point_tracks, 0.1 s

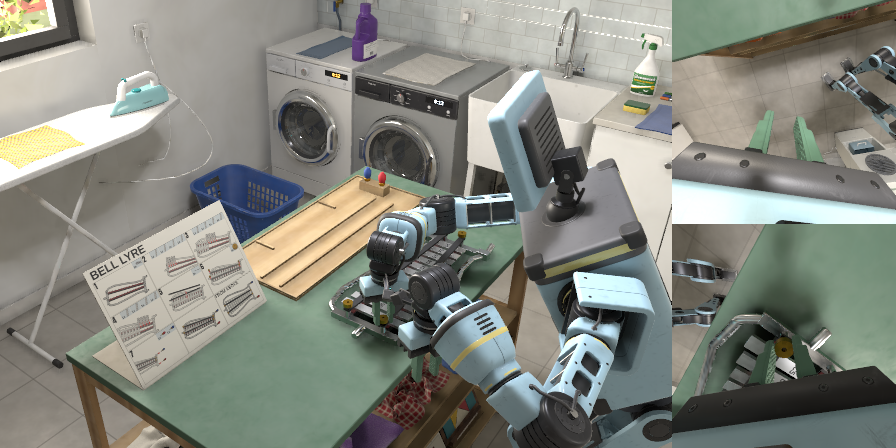R 117 234 1715, 1 86 51, -97 14 -22, 23. L 176 290 1360, -1 85 52, 89 -23 39, 29. Base. Camera 1145, 0 -86 -51
0: (383.4, 277.8, 1.653)
1: (390.6, 315.8, 1.719)
2: (373.9, 318.9, 1.710)
10: (429.2, 323.0, 1.297)
11: (434.8, 366.6, 1.370)
12: (413.8, 374.5, 1.350)
base: (0.000, 0.000, 0.000)

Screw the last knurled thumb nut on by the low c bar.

0: (383.3, 277.8, 1.653)
1: (393.1, 315.4, 1.721)
2: (371.4, 319.3, 1.709)
